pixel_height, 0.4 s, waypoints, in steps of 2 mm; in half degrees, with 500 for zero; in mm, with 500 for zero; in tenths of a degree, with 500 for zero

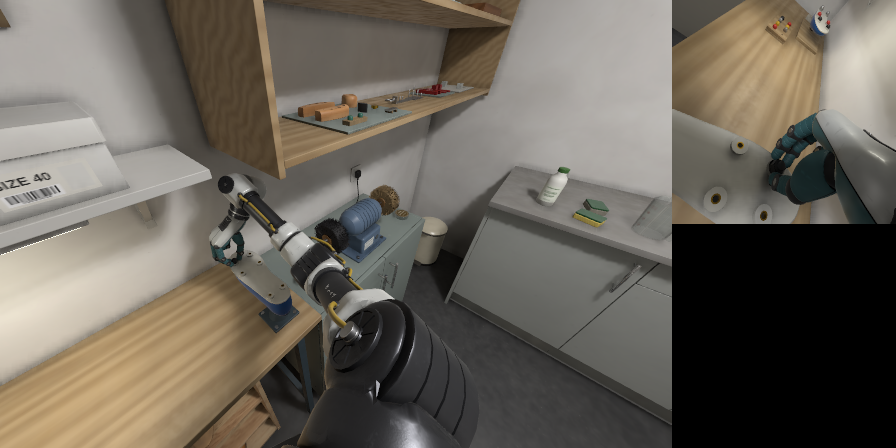R -306 511 507, 0 100 0, -75 0 -67, 12, tips 15 31 125, 24 59 125, 6 58 126, -10 40 66, -21 39 59. Base. Camera 1535, 0 60 80, 100 -1 0

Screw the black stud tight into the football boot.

R233258512500588500488t502517495i499494498m500494497r500500497l500500497 B500500500
